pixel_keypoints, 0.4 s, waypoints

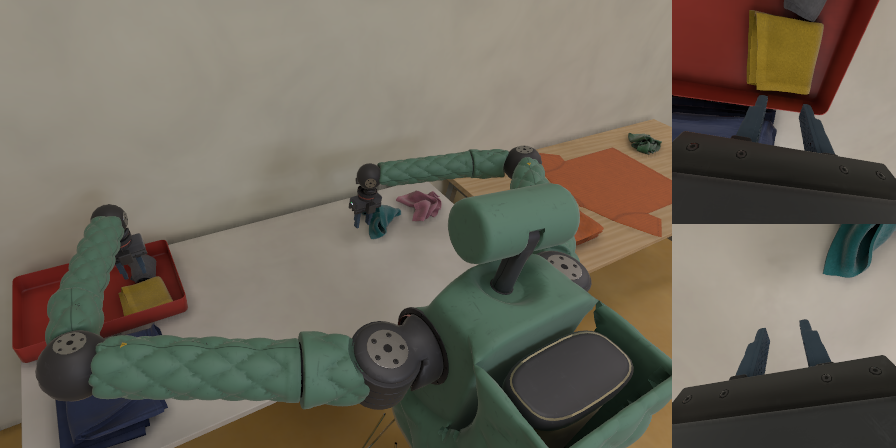R 98 -5 1640, -8 76 65, 86 -27 42, 39. L -602 142 1318, 0 73 69, 89 -32 33, 41. Base. Camera 1990, 9 -76 -65

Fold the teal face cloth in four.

R537468552530507551538499551 L307526498334559497314567510 B500500500
